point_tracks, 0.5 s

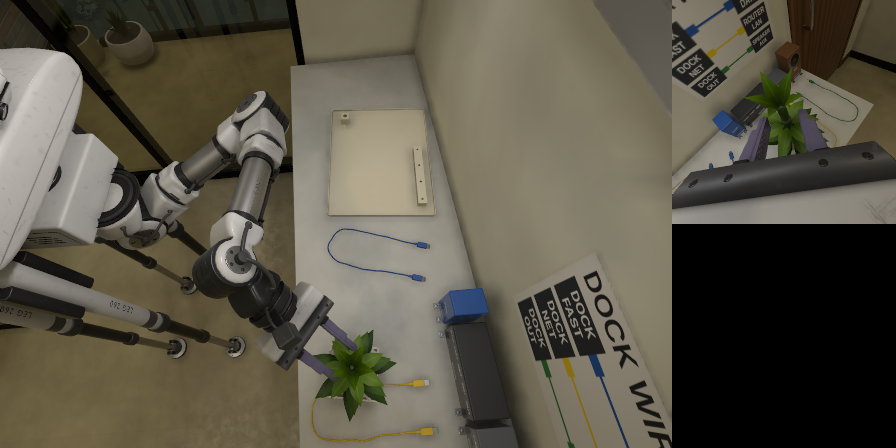R 5 206 506, 67 66 33, -58 75 -32, 40. Base. Camera 906, -5 -43 -90
0: (281.5, 312.6, 0.466)
1: (349.1, 340.3, 0.516)
2: (326.7, 374.7, 0.496)
base: (0.000, 0.000, 0.000)

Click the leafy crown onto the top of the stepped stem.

0: (229.1, 271.4, 0.476)
1: (297.6, 301.2, 0.535)
2: (273.9, 332.7, 0.516)
